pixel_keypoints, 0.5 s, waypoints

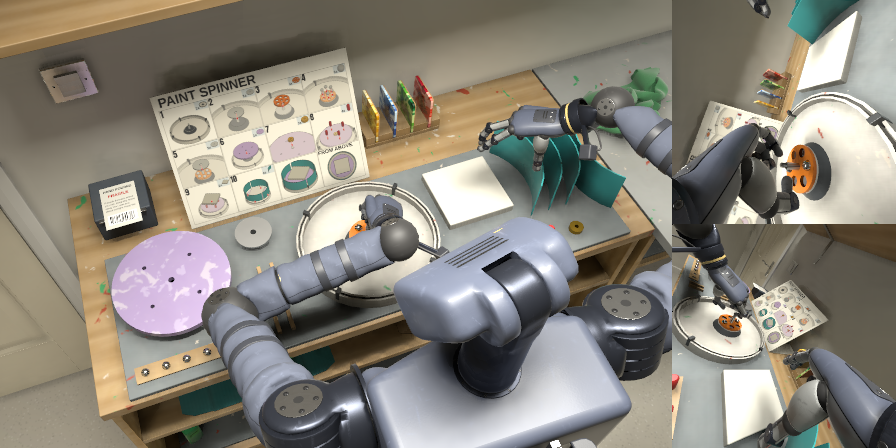R 350 -139 1336, -20 50 84, -92 -38 0, 96, tips 15 -12 123, 24 105 124, 6 106 125, -10 40 66, -21 39 60. L 77 14 1344, -34 36 87, -25 85 -46, 17, tips 17 -24 106, 17 -69 107, 6 -43 74, -10 -40 66, -21 -39 59. Base. Camera 1199, -3 -58 -82

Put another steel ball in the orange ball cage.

R699340500t500500500i500500500m500500500r500500500l500500500 L487512467476574463473553463t500500500i500500500m500500499r500500500l500500500 B500500500
